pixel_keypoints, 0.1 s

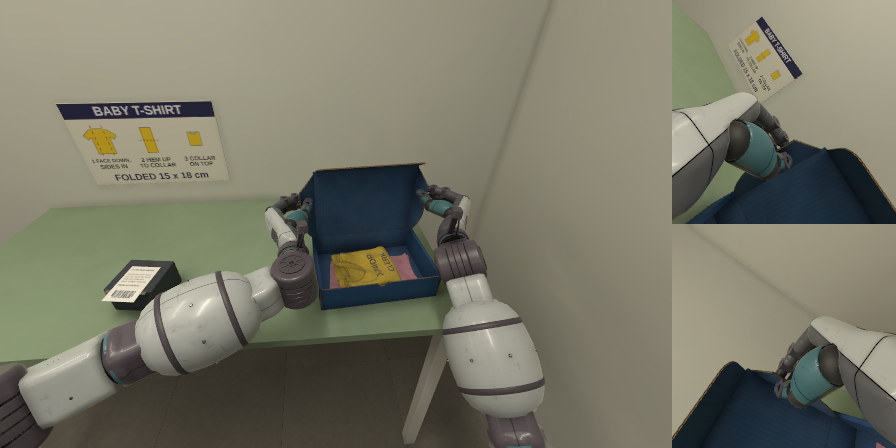R 238 -82 773, -49 -49 72, 87 -28 40, 0, tips 22 47 153, 30 67 154, 6 68 154. L -79 -55 742, 45 -51 73, 89 26 -37, 0, tips 22 -53 152, 30 -72 154, 6 -73 154. Base. Head -5 35. Camera 1381, 0 -82 -57

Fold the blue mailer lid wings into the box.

R619487488582456494589453493t501508498i499495498m500498499 L439502502470467502464464502t500495498i500504499m500501499 B500500500
